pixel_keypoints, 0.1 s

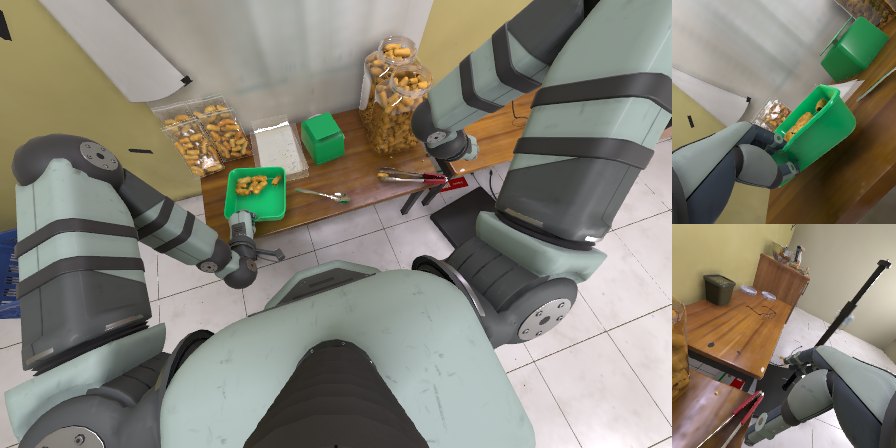R 300 -192 598, 0 -5 100, 99 -12 0, 81, tips 13 -10 103, 18 89 104, 3 90 105, -11 90 102. L -246 -11 650, -14 -12 98, 25 96 15, 0, tips 12 -33 104, 23 -42 104, 5 -45 106, -8 -34 49. Camera 671, 0 -36 -93

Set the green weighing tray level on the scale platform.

L404501500416500501414485498t504472485i494511494m498516490r500499498
